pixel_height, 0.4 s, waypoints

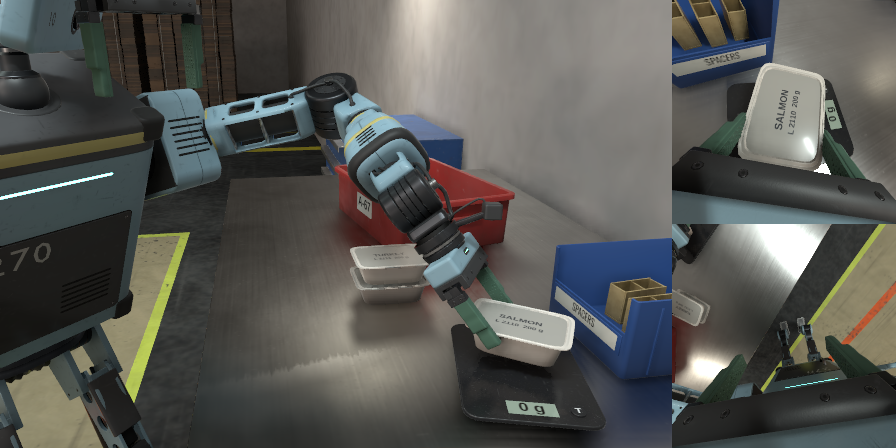R -212 49 616, 0 100 0, -60 0 -80, 110. L 227 378 638, 59 75 -30, -46 0 -89, 96. Camera 453, 0 34 94, 100 0 0

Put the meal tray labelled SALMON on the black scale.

R151080404 L496330059500506499489
